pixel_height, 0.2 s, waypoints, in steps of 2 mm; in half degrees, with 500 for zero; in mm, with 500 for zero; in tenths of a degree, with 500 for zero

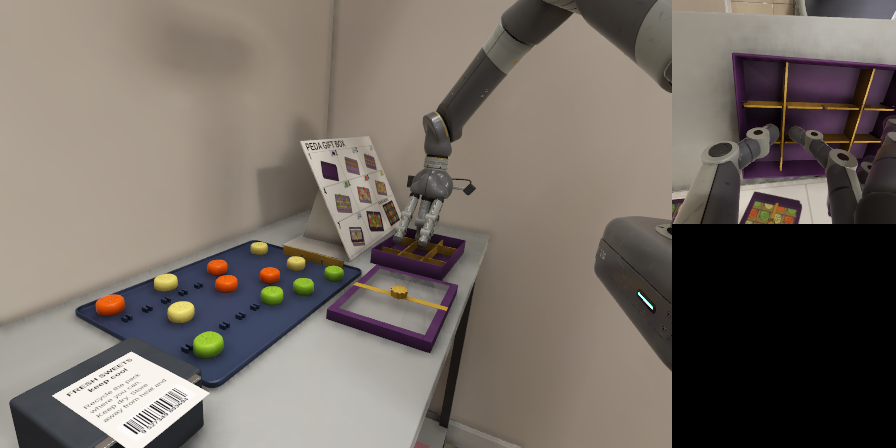R 249 296 920, -4 100 -9, -50 -10 -86, 12, tips 0 -19 176, 30 124 157, 0 17 179, -30 121 161. Base. Camera 1156, 2 29 96, 100 -6 0

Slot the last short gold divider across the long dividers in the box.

R419226444500500500501t500500500i500500500m500501500r500504496 B500500500
